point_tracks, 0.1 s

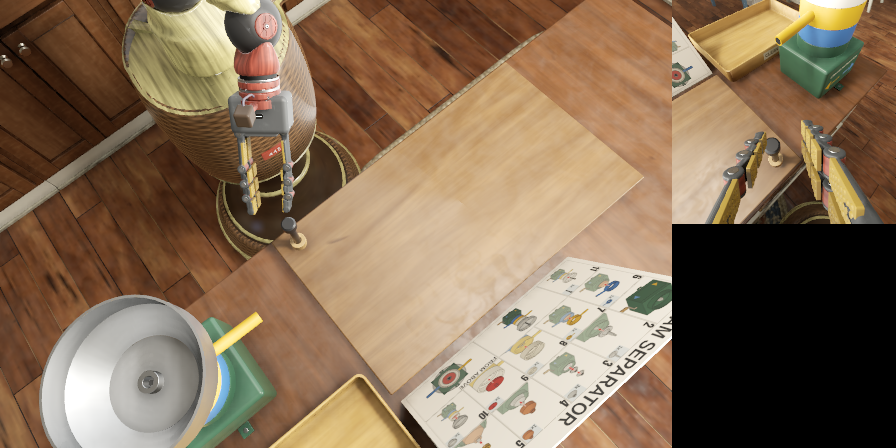R -113 -43 826, 2 89 46, -99 -3 11, 44. Camera 939, -11 -34 -94
0: (262.4, 129.6, 0.771)
1: (287.3, 198.5, 0.823)
2: (250.6, 197.5, 0.830)

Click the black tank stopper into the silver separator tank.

0: (277.6, 136.6, 0.825)
1: (302.6, 199.8, 0.878)
2: (268.1, 200.3, 0.885)
